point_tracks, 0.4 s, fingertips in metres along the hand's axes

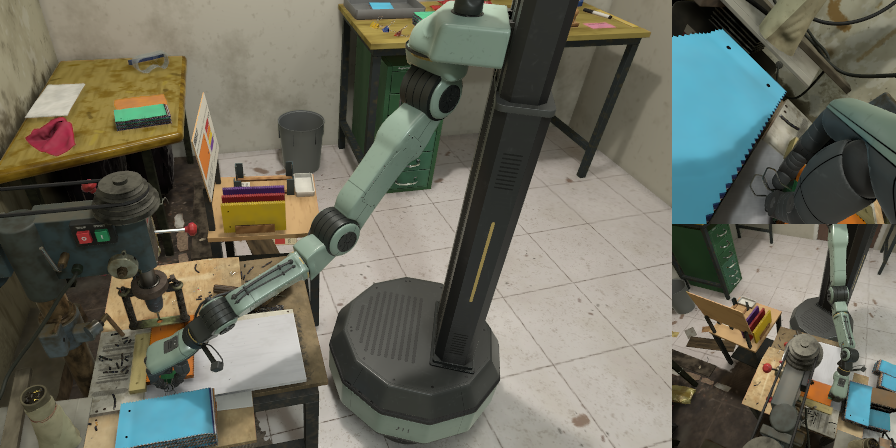R -419 397 1236, -16 73 67, -95 5 -29, 0, tips 20 42 148, 22 67 150, 8 54 76, -14 52 67. Base. Camera 1561, 3 -79 -62
0: (164.4, 355.3, 1.156)
1: (171.7, 381.1, 1.238)
2: (163.3, 382.2, 1.233)
3 thumb: (0.020, 0.042, 0.148)
4 index: (0.022, 0.067, 0.150)
5 middle: (0.008, 0.054, 0.076)
6 ring: (-0.014, 0.052, 0.067)
base: (0.000, 0.000, 0.000)

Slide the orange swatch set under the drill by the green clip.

0: (164.5, 355.5, 1.156)
1: (175.5, 380.8, 1.242)
2: (159.6, 383.0, 1.231)
3 thumb: (0.019, 0.028, 0.148)
4 index: (0.020, 0.077, 0.150)
5 middle: (0.008, 0.053, 0.084)
6 ring: (-0.014, 0.048, 0.078)
